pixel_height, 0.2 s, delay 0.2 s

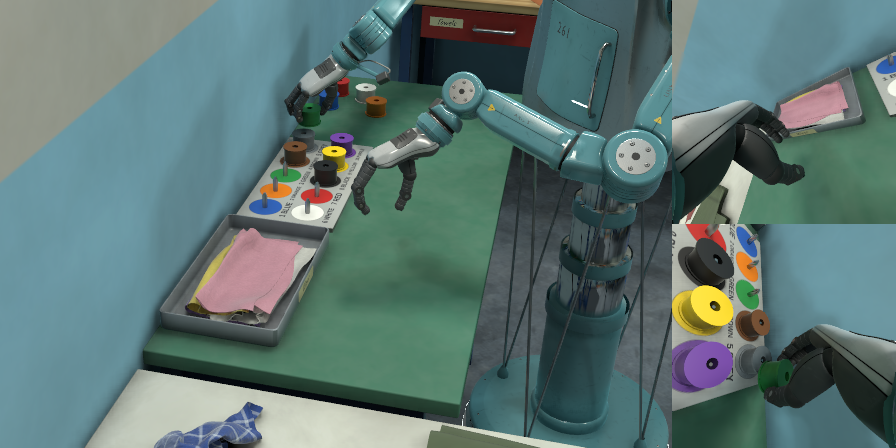R -39 834 1946, -19 91 36, -88 0 -48, 41, tips 15 17 124, 21 73 125, 4 73 125. L 92 770 1426, -12 99 -5, 93 13 33, 50, tips 15 -15 124, 21 -79 125, 4 -79 125. Base. Camera 917, 1 49 87, 100 -2 0

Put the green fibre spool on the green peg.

R299124084500489501486t500511499i499493499m500496499 L381202148500500500501t500500500m500500500
